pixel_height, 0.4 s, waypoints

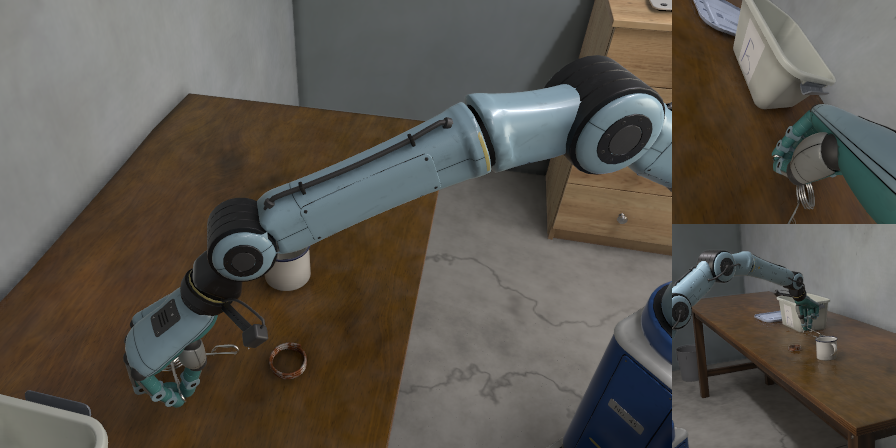R -223 679 440, -1 100 8, -91 2 -41, 0, tips 18 48 148, 27 61 149, 8 65 149, -11 48 71, -25 47 64. Camera 741, -1 66 75, 100 1 0

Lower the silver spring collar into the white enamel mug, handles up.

R200315142469515479501t502515494i499494497m499490495r500502496l500501497
